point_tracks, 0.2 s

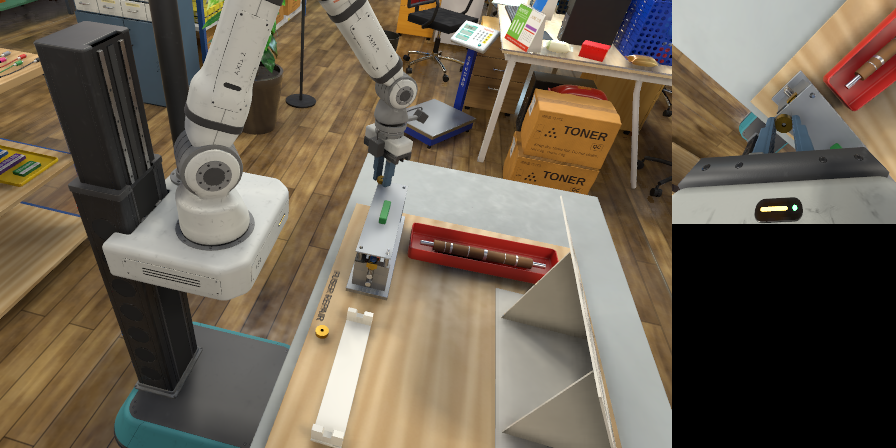R 111 -110 1092, -6 77 63, 60 54 -60, 23. Base. Camera 733, 7 -77 -63
0: (388.3, 132.1, 1.016)
1: (375.5, 173.0, 1.105)
2: (387.4, 181.6, 1.079)
base: (0.000, 0.000, 0.000)

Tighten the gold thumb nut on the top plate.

0: (388.7, 132.2, 1.017)
1: (373.6, 171.2, 1.110)
2: (389.5, 183.0, 1.076)
